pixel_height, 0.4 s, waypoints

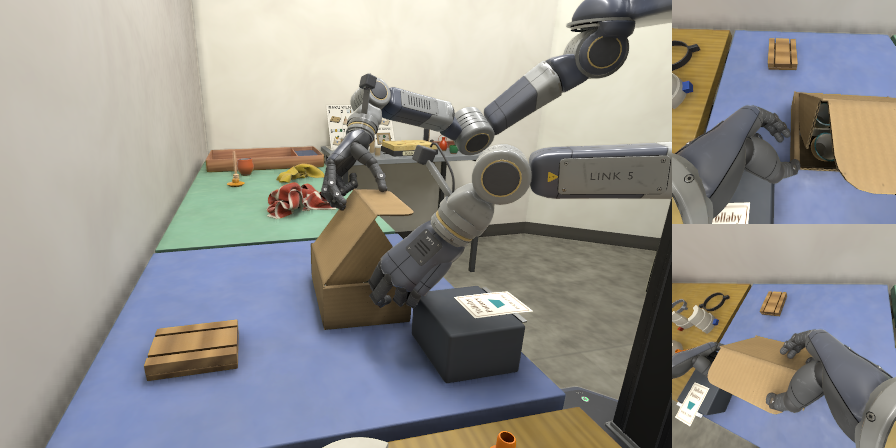R 46 189 740, 38 69 -62, -93 30 -24, 67, tips 15 6 124, 24 87 125, 6 88 125, -10 41 66, -22 39 59. L 93 296 573, -3 81 59, 83 -30 46, 38, tips 18 -19 125, 23 -72 126, 6 -72 125, -10 -40 66, -22 -39 59. Base. Camera 374, 0 32 95, 100 1 0

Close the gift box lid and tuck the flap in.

R359195181500501506484t500514500i500488500m500500501r500500500l500500500 L396289070499500500485t494493499m500501500r500500500l500500499 B500500500
